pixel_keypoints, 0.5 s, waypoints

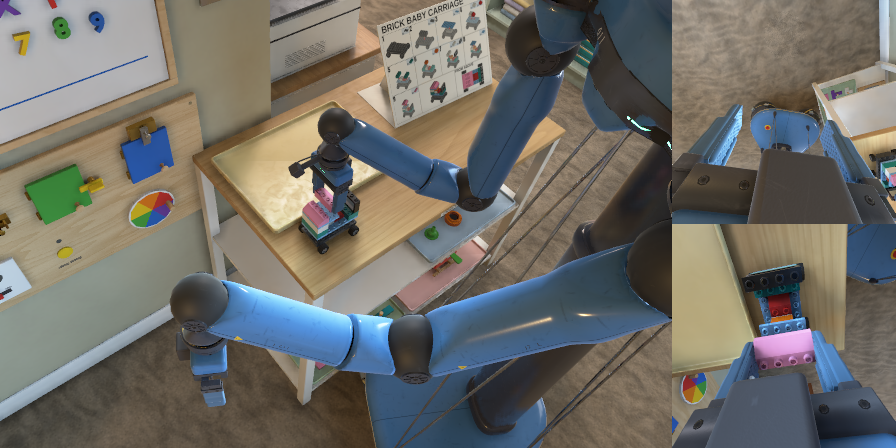R -18 -62 1310, -8 60 79, 62 65 -43, 63. L -198 236 913, -8 60 79, -15 -79 59, 94. Base. Camera 1155, 8 -60 -79

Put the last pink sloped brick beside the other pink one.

R494415512482452510500482513 L371666500 B500500500
